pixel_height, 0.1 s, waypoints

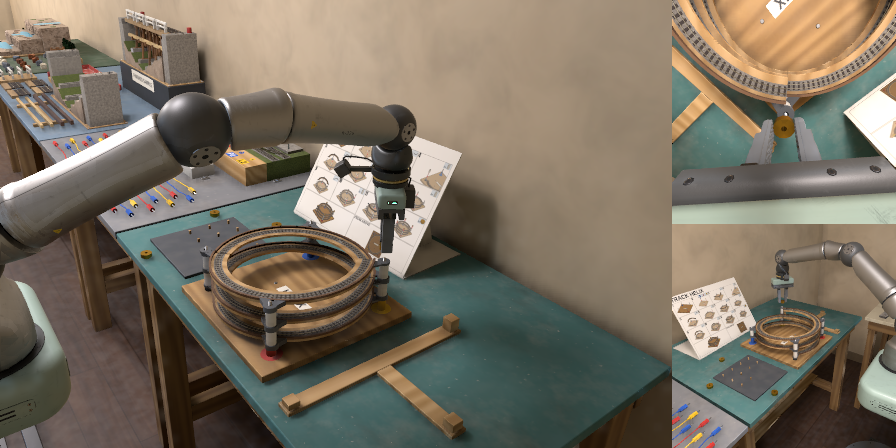R 108 526 981, 0 100 0, 0 0 100, 24. Base. Camera 691, 1 45 89, 100 -3 0

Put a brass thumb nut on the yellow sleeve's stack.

R385245156500500500476 B500500500
